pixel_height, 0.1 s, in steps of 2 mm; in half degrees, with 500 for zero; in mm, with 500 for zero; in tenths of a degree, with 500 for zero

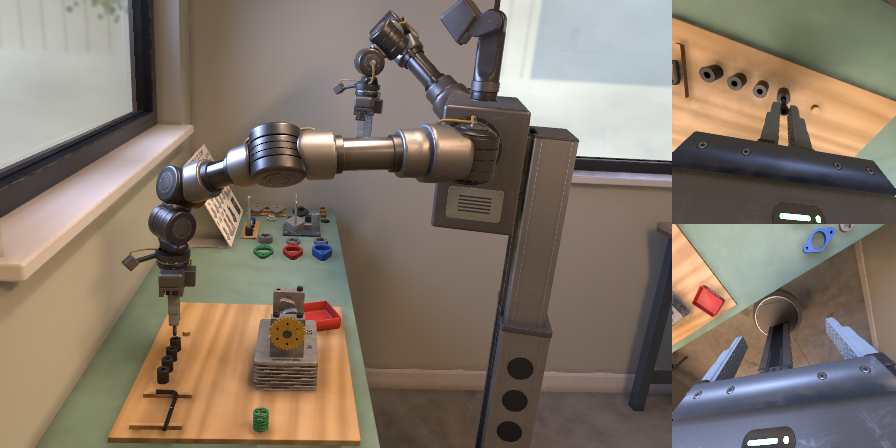R 91 260 1609, 0 100 0, 22 0 98, 110. L -309 582 1123, 0 100 0, -16 0 99, 12. Base. Camera 1533, 2 30 95, 100 -6 0

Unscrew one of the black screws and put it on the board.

R362139636 L174318473500500500488 B500500500
